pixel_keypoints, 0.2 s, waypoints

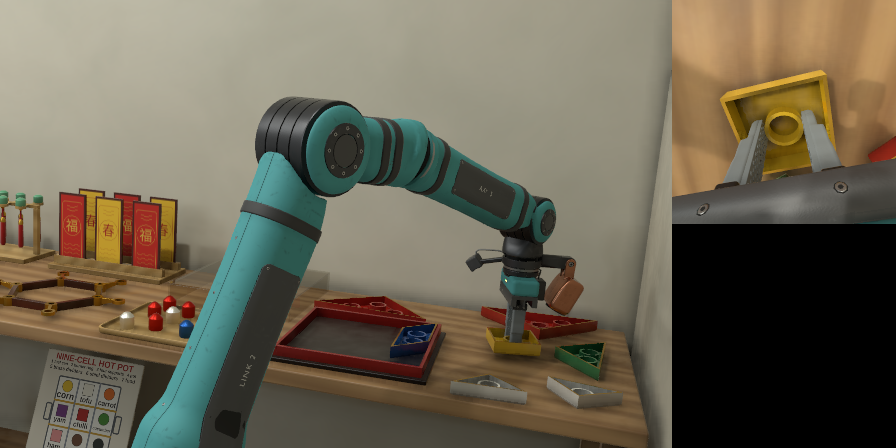R 326 209 1437, -7 98 18, 3 -18 98, 34. Camera 468, 7 -98 -18

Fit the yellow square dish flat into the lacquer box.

R675549492671651494665638491
